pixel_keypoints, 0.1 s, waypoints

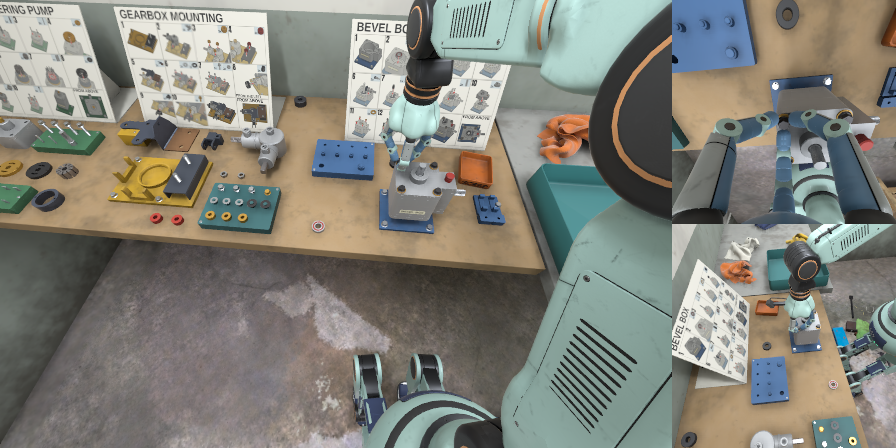R 144 -142 583, 0 53 85, 76 55 -34, 15, tips 0 -16 147, 13 7 146, -14 7 146. Camera 560, 0 -53 -85

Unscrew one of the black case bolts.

R578330500560399497569407503t500505500i496498500m504498500
